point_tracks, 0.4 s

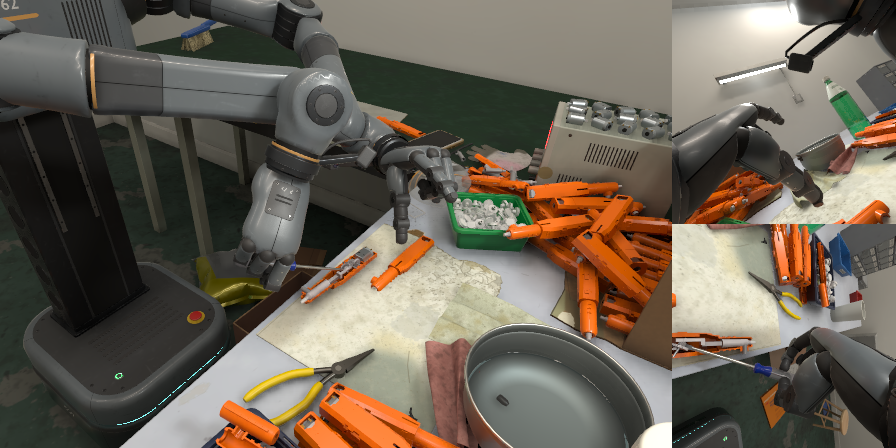R -99 55 593, -44 55 71, -5 77 -64, 0, tips 17 33 108, 25 56 109, 6 45 64, -14 43 56. L 129 -10 610, 27 90 -35, -34 42 84, 73, tips 33 14 121, 30 -110 121, 6 -40 65, -13 -38 59. Camera 1192, 2 -82 -57
0: (293.6, 212.5, 0.508)
1: (260.6, 258.7, 0.599)
2: (258.1, 271.7, 0.586)
3: (0.017, 0.033, 0.108)
4: (0.025, 0.056, 0.109)
5: (0.006, 0.045, 0.064)
6: (-0.014, 0.043, 0.056)
10: (402.5, 140.5, 0.652)
11: (414.2, 229.6, 0.649)
12: (450.0, 199.1, 0.571)
13: (0.033, 0.014, 0.121)
14: (0.030, -0.110, 0.121)
15: (0.006, -0.040, 0.065)
16: (-0.013, -0.038, 0.059)

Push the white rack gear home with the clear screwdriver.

0: (294.8, 212.9, 0.507)
1: (261.5, 259.2, 0.599)
2: (259.1, 271.9, 0.586)
3: (0.021, 0.045, 0.103)
4: (0.024, 0.042, 0.098)
6: (-0.013, 0.043, 0.056)
10: (402.5, 140.5, 0.652)
11: (414.2, 229.7, 0.649)
12: (450.0, 199.0, 0.571)
13: (0.033, 0.015, 0.121)
15: (0.006, -0.040, 0.064)
